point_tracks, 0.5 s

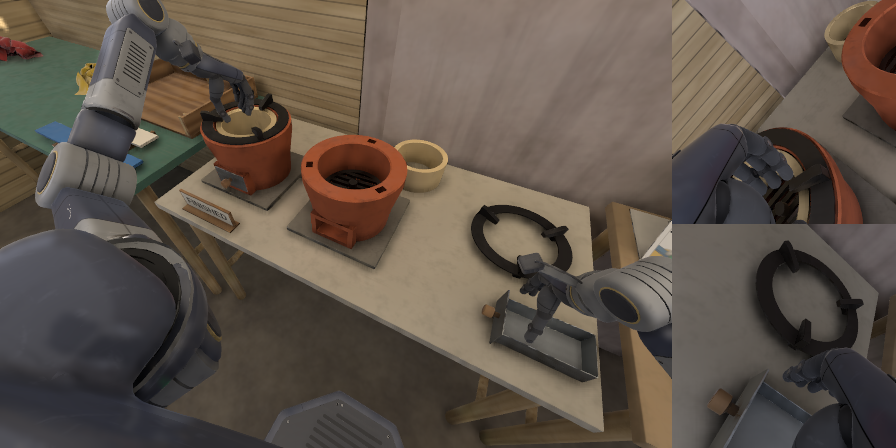R 373 167 526, -9 76 65, 46 -54 70, 96, tips 15 -12 123, 21 102 125, 4 106 125, -12 107 121, -28 104 102. L -240 -268 658, -1 64 77, -72 52 -45, 38, tips 15 -20 124, 21 -73 125, 4 -73 125, -12 -73 122, -27 -76 109. Base. Camera 602, 0 -64 -77
0: (568.2, 269.5, 0.448)
1: (529.2, 334.5, 0.485)
2: (527.3, 288.3, 0.566)
3: (0.015, -0.012, 0.123)
4: (0.021, 0.102, 0.125)
5: (0.004, 0.106, 0.125)
6: (-0.012, 0.107, 0.121)
7: (-0.028, 0.104, 0.102)
10: (220.3, 56.9, 0.567)
11: (225.1, 116.2, 0.645)
12: (246.3, 108.0, 0.671)
13: (0.015, -0.020, 0.124)
14: (0.021, -0.073, 0.125)
15: (0.004, -0.073, 0.125)
16: (-0.012, -0.073, 0.122)
17: (-0.027, -0.076, 0.109)
base: (0.000, 0.000, 0.000)

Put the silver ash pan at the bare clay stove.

0: (566.3, 268.4, 0.449)
1: (527.6, 333.5, 0.486)
2: (525.9, 287.4, 0.567)
4: (0.021, 0.105, 0.124)
5: (0.004, 0.107, 0.125)
7: (-0.028, 0.104, 0.103)
10: (219.5, 57.7, 0.569)
11: (224.4, 116.7, 0.648)
12: (245.6, 108.5, 0.674)
13: (0.015, -0.021, 0.124)
14: (0.021, -0.074, 0.125)
16: (-0.012, -0.074, 0.122)
17: (-0.028, -0.076, 0.109)
